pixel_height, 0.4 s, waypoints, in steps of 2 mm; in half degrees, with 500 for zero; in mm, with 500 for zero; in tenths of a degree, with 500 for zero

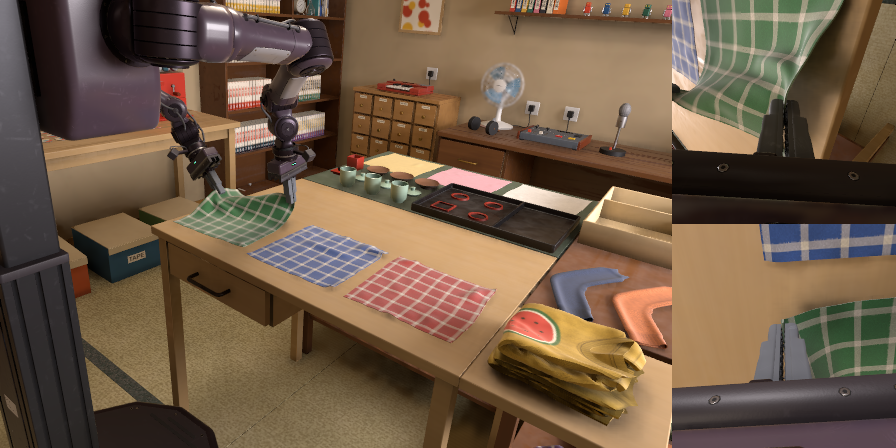R -96 477 1283, 12 99 9, -57 14 -81, 2. L -315 500 1370, 56 72 -40, -59 69 41, 2. Base. Camera 1332, 2 39 92, 100 -6 0

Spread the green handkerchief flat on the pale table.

R289197428500500500498 L218190417500500500498 B499500500
